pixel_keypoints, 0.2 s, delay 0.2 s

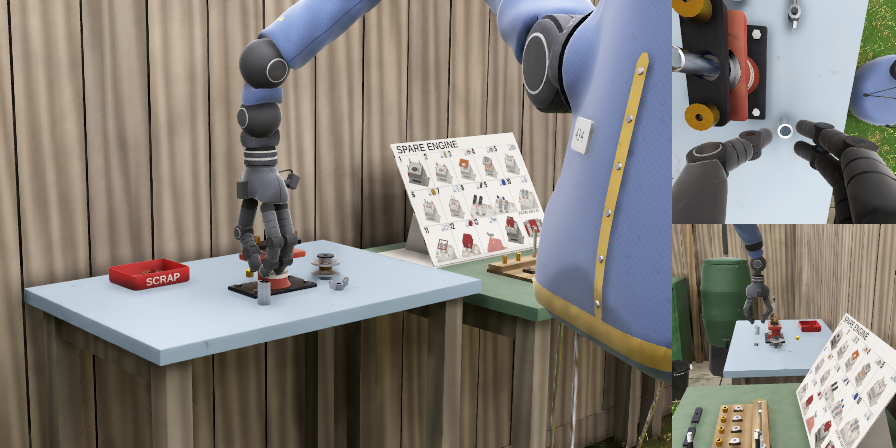R -131 70 1983, 1 99 17, 64 12 -76, 28, tips 0 -26 176, 15 25 178, -15 24 178. Base. Camera 1322, 1 -98 -19

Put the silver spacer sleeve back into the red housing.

R425460500418554501436561499t500499500i500501500m500500500 B500500500
